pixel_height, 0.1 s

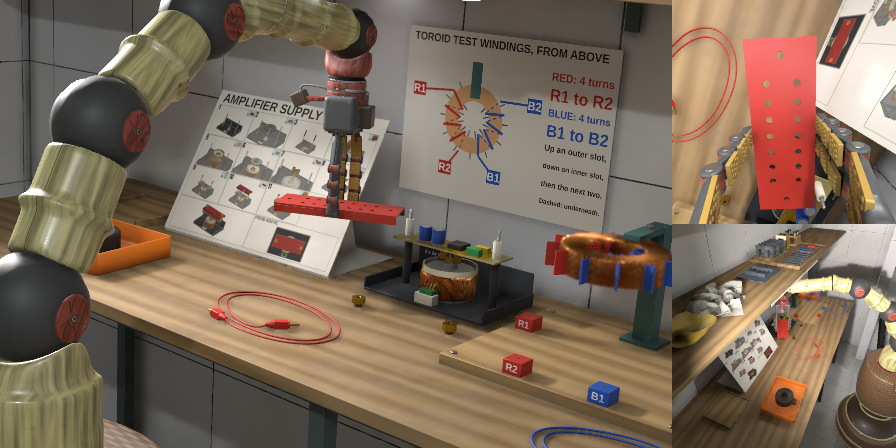R 31 434 1820, 0 100 -1, 26 1 97, 71. Base. Camera 585, 1 25 97, 100 -6 0

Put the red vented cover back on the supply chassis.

R363197157500528500490 B500500500
